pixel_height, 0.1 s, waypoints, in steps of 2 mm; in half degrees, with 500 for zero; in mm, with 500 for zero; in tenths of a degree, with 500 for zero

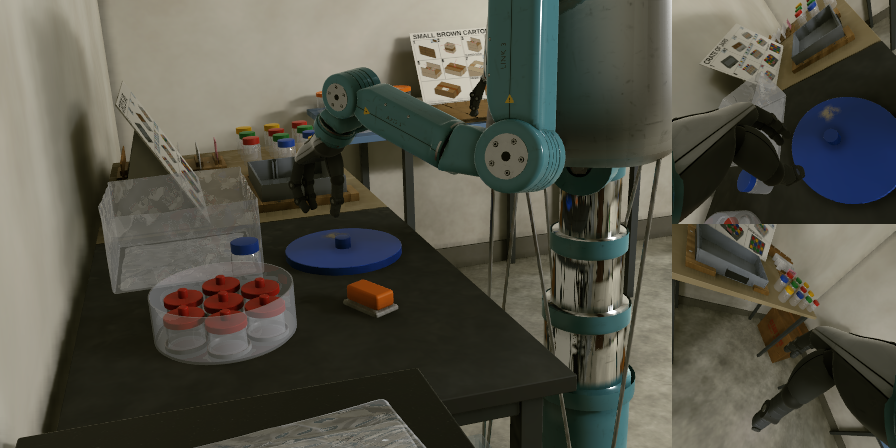R 362 320 1789, 0 100 0, -83 0 56, 96, tips 15 -12 123, 21 106 124, 4 106 125. L -47 354 1206, 1 100 0, 70 -1 -72, 46, tips 15 -16 124, 23 -77 126, 6 -77 126. Base. Camera 1262, -2 31 95, 100 6 0

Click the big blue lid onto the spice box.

R496111471 L334204448500491500499t499500500i500500500m500500500 B500500500
